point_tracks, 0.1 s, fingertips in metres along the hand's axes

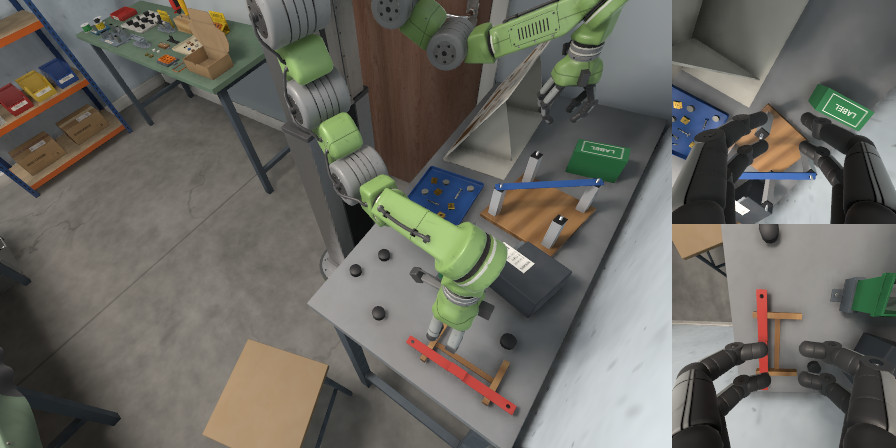R 227 192 678, 18 59 79, 57 -71 40, 29, tips 19 -23 130, 18 23 131, -18 23 131, -18 -22 131. L 555 -274 870, 18 59 78, 98 -2 -21, 36, tips 19 26 146, 18 -26 147, -18 -26 147, -18 26 147. Base. Camera 817, -18 -60 -78
0: (459.0, 296.4, 0.583)
1: (447.1, 333.5, 0.668)
2: (458.4, 312.3, 0.688)
3 thumb: (0.019, -0.023, 0.130)
4 index: (0.018, 0.023, 0.131)
5 middle: (-0.018, 0.023, 0.131)
6 ring: (-0.018, -0.022, 0.131)
10: (577.3, 66.4, 0.776)
11: (572.3, 111.3, 0.865)
12: (547.2, 113.2, 0.876)
13 thumb: (0.019, 0.026, 0.146)
14 index: (0.018, -0.026, 0.147)
15 middle: (-0.018, -0.026, 0.147)
16 ring: (-0.018, 0.026, 0.147)
base: (0.000, 0.000, 0.000)

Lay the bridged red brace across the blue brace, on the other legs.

0: (449.0, 316.1, 0.583)
1: (438.0, 350.9, 0.668)
2: (450.7, 329.9, 0.686)
3 thumb: (0.019, -0.022, 0.131)
6 ring: (-0.018, -0.022, 0.130)
10: (577.2, 66.5, 0.776)
11: (572.2, 111.4, 0.864)
12: (547.2, 113.2, 0.876)
13 thumb: (0.019, 0.025, 0.147)
14 index: (0.018, -0.027, 0.146)
